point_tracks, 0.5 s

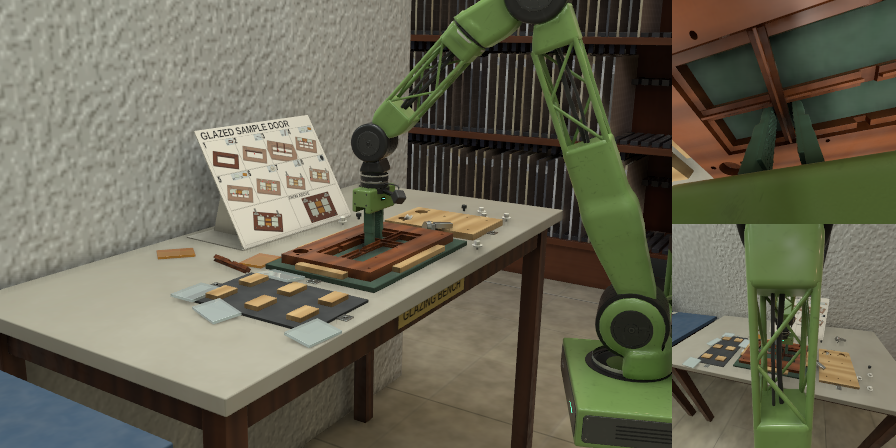R 86 49 1805, 0 97 25, -57 20 -80, 22. Base. Camera 497, 0 -97 -25
0: (373.1, 193.3, 1.775)
1: (377.1, 242.1, 1.822)
2: (367.4, 246.2, 1.788)
base: (0.000, 0.000, 0.000)

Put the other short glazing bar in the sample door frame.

0: (362.3, 178.9, 1.753)
1: (367.5, 228.5, 1.802)
2: (355.7, 232.9, 1.764)
